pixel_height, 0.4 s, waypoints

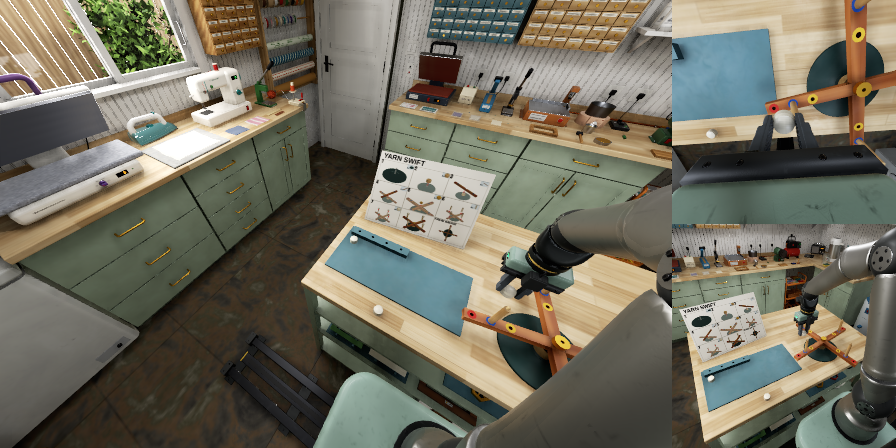R 434 520 264, 0 100 1, 85 0 -52, 31. Base. Camera 728, 0 73 69, 100 0 0

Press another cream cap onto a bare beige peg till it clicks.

R516302196499500500490 B500500500
